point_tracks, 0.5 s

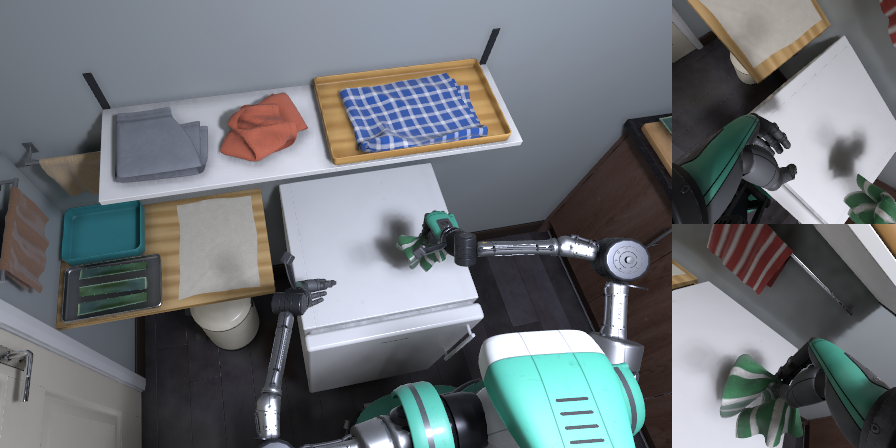R 253 30 1294, -6 34 94, -19 -93 32, 1, tips 16 34 125, 21 51 126, 4 51 125, -13 47 121, -28 49 109. L -25 160 1256, 76 -9 64, 63 -13 -77, 24, tips 15 -27 124, 21 -66 125, 4 -66 125, -12 -67 121, -27 -69 109. Base. Camera 1360, 4 -47 -88
0: (437.7, 218.8, 1.181)
1: (427.1, 237.4, 1.290)
2: (425.2, 230.2, 1.297)
3: (0.016, 0.034, 0.125)
4: (0.021, 0.051, 0.126)
5: (0.004, 0.051, 0.125)
6: (-0.013, 0.047, 0.121)
7: (-0.028, 0.049, 0.109)
10: (289.0, 290.7, 1.179)
11: (330.8, 282.2, 1.239)
12: (320.8, 282.7, 1.273)
13: (0.015, -0.027, 0.124)
14: (0.021, -0.066, 0.125)
15: (0.004, -0.066, 0.125)
16: (-0.012, -0.067, 0.121)
17: (-0.027, -0.069, 0.109)
base: (0.000, 0.000, 0.000)

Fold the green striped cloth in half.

0: (425.9, 220.3, 1.221)
1: (418.1, 243.1, 1.323)
2: (416.2, 236.8, 1.332)
3: (0.016, 0.048, 0.121)
4: (0.020, 0.043, 0.123)
5: (0.004, 0.047, 0.124)
6: (-0.012, 0.048, 0.121)
10: (288.9, 290.7, 1.179)
11: (330.8, 282.2, 1.239)
12: (320.7, 282.7, 1.273)
14: (0.021, -0.067, 0.126)
15: (0.004, -0.067, 0.126)
